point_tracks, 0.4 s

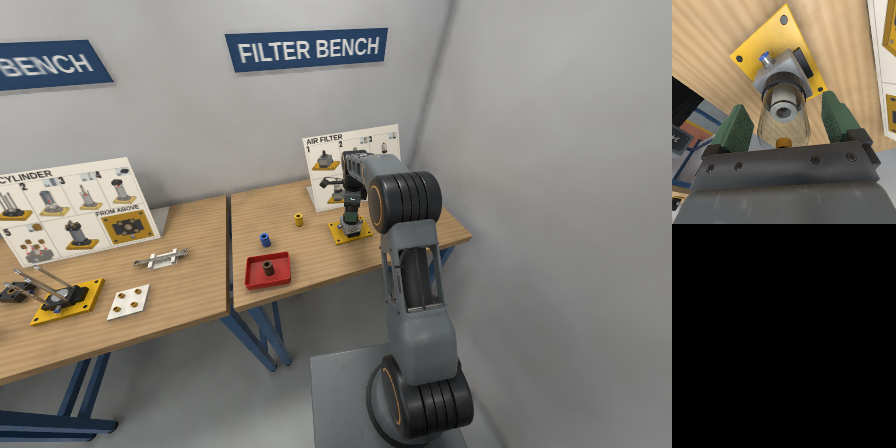R 56 -54 807, 0 69 72, 8 -72 69, 85. Camera 659, 0 -69 -72
0: (352.4, 180.3, 0.720)
1: (350.1, 218.3, 0.770)
2: (351.0, 198.6, 0.843)

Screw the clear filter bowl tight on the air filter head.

0: (352.9, 173.2, 0.701)
1: (351.0, 212.6, 0.751)
2: (350.9, 193.0, 0.824)
